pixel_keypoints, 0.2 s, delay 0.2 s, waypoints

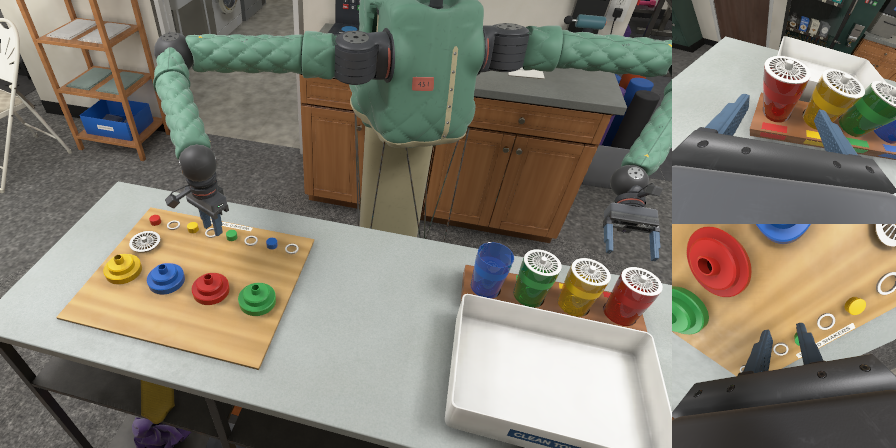R -330 8 1276, -1 74 68, -78 -43 46, 35. L 728 68 1172, -24 86 -44, -97 -18 18, 92. Base. Camera 987, 1 -74 -67

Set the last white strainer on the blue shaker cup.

R333449518349507517336495516 L791478500768533500817546500 B500500500
